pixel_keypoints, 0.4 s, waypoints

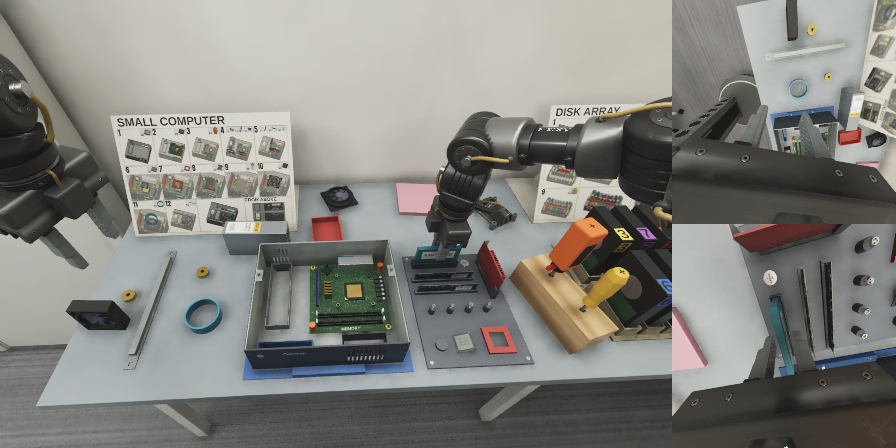R 235 58 751, 0 68 73, 5 73 -68, 24. L -329 28 445, 0 68 73, 32 -70 64, 44. Base. Head -3 47. Camera 651, 0 -68 -73

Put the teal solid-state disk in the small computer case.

R615481500600532489603541511 L199425500 B500500500 E501500
